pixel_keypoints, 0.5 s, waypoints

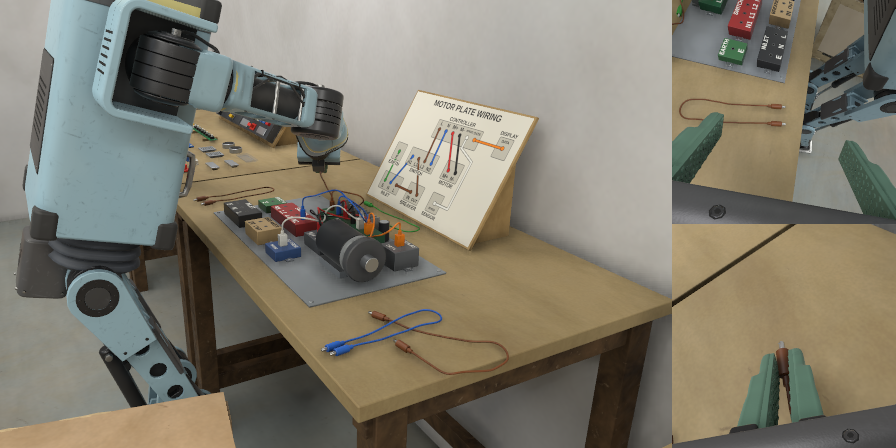R -41 -155 1725, 3 32 95, 100 2 -4, 10. L -397 -329 1632, 32 89 -33, -88 16 -44, 99. Base. Camera 518, 0 -94 -35

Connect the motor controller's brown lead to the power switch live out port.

R473312445474371430482372428 L339258500 B500500500
